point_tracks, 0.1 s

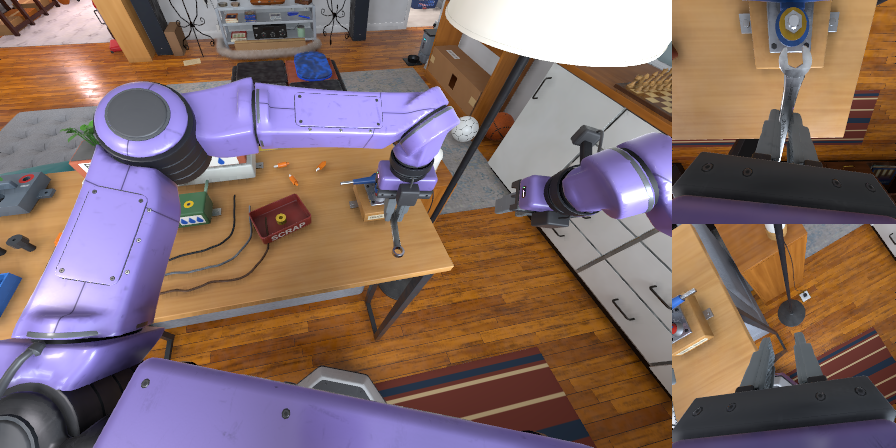R 341 -32 484, 6 9 99, 99 14 -7, 28. L 121 -23 524, -1 58 82, 100 2 0, 14. Base. Head 10 54. Camera 514, 2 -57 -82
0: (563.3, 193.3, 0.364)
1: (497.7, 204.6, 0.485)
2: (523.4, 208.0, 0.482)
10: (406.8, 169.1, 0.426)
11: (400.7, 212.2, 0.524)
12: (384.4, 211.9, 0.524)
base: (0.000, 0.000, 0.000)
head: (0.167, 0.942)

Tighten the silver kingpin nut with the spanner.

0: (563.1, 193.5, 0.364)
1: (497.5, 204.8, 0.485)
2: (523.2, 208.2, 0.482)
10: (406.0, 167.8, 0.428)
11: (396.7, 210.8, 0.527)
12: (387.3, 210.7, 0.527)
